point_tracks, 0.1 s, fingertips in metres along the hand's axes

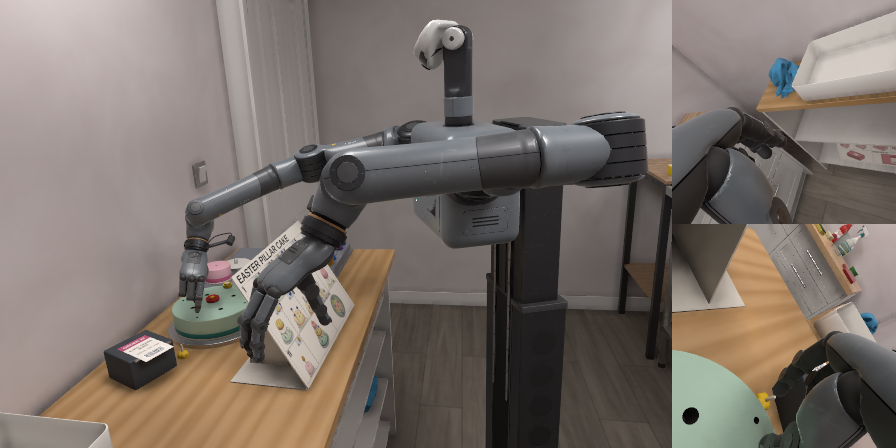R -371 208 1352, -14 97 21, 13 23 -97, 22, tips 17 20 123, 26 73 125, 6 44 74, -13 40 66. L -68 150 724, 8 96 28, 85 -21 48, 96, tips 17 13 122, 29 -106 123, 6 -107 125, -18 -107 121. Base. Camera 671, -8 -95 -29
0: (198.4, 258.3, 1.326)
1: (195.7, 298.6, 1.372)
2: (193.5, 304.6, 1.331)
3 thumb: (0.017, 0.020, 0.123)
4 index: (0.026, 0.073, 0.125)
5 middle: (0.006, 0.044, 0.074)
6 ring: (-0.013, 0.040, 0.066)
10: (278.1, 248.9, 0.690)
11: (322.5, 316.4, 0.752)
12: (249.0, 341.9, 0.696)
13 thumb: (0.017, 0.013, 0.122)
14 index: (0.029, -0.106, 0.123)
15 middle: (0.006, -0.107, 0.125)
16 ring: (-0.018, -0.107, 0.121)
base: (0.000, 0.000, 0.000)

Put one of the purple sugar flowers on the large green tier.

0: (209.3, 248.7, 1.363)
1: (206.4, 288.3, 1.408)
2: (204.7, 293.8, 1.367)
3 thumb: (0.017, 0.020, 0.124)
5 middle: (0.006, 0.044, 0.075)
10: (278.4, 248.2, 0.690)
11: (322.7, 315.8, 0.752)
12: (249.3, 341.1, 0.696)
